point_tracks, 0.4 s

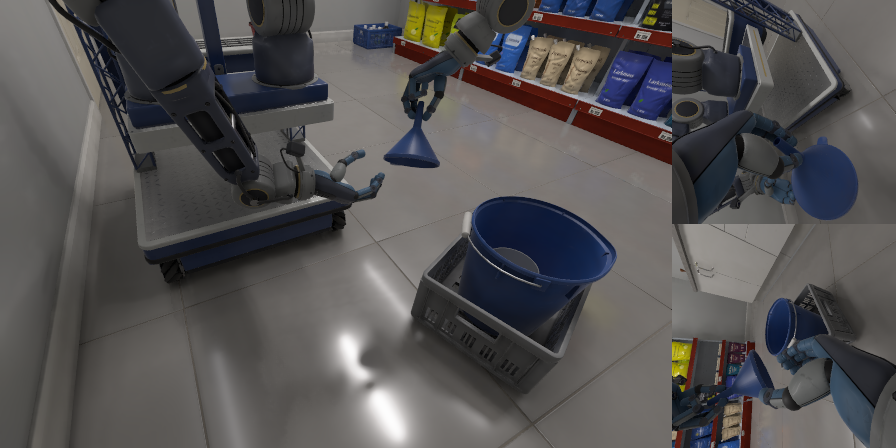R 63 -108 610, 72 -62 32, 62 78 10, 41, tips 13 13 104, 18 66 105, 3 66 105, -11 67 102. L 172 -225 661, -16 94 32, 81 30 -49, 10, tips 13 -28 104, 20 -49 105, 5 -51 105, -9 -36 47. Camera 735, 3 -76 -65
0: (321.8, 203.8, 0.571)
1: (358.3, 153.2, 0.607)
2: (378.0, 178.6, 0.613)
3: (0.013, 0.013, 0.104)
4: (0.018, 0.066, 0.105)
5: (0.003, 0.066, 0.105)
6: (-0.011, 0.067, 0.102)
10: (433.8, 48.3, 0.623)
11: (426.0, 114.2, 0.654)
12: (412.3, 112.2, 0.669)
13: (0.013, -0.028, 0.104)
14: (0.020, -0.049, 0.105)
15: (0.005, -0.051, 0.105)
16: (-0.009, -0.036, 0.047)

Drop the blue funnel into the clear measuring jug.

0: (317.9, 201.9, 0.580)
1: (355.5, 150.9, 0.609)
2: (374.3, 176.7, 0.618)
3: (0.013, 0.012, 0.104)
4: (0.018, 0.065, 0.105)
5: (0.003, 0.067, 0.105)
6: (-0.011, 0.066, 0.102)
10: (433.9, 47.8, 0.621)
11: (423.6, 113.5, 0.654)
12: (414.3, 112.2, 0.663)
13: (0.013, -0.037, 0.101)
14: (0.019, -0.044, 0.104)
15: (0.005, -0.046, 0.103)
